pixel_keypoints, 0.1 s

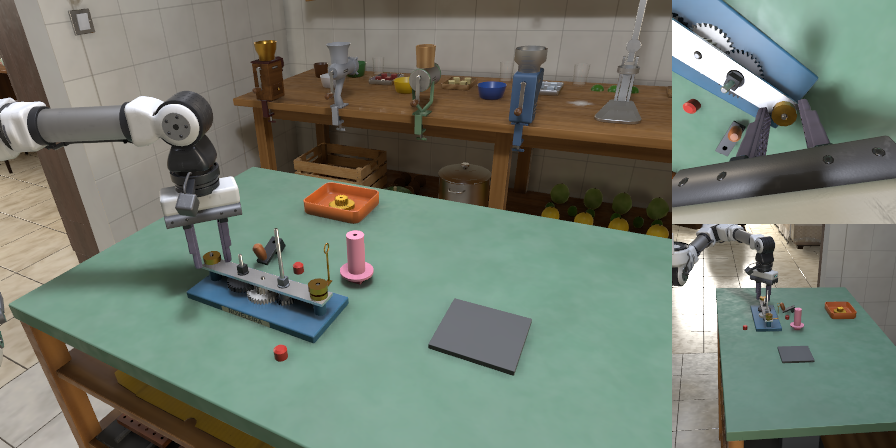R -198 51 778, 5 88 48, -94 20 -26, 35. Base. Camera 458, -6 -88 -47

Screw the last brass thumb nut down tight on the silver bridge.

R361445498389536512362559485 B500500500
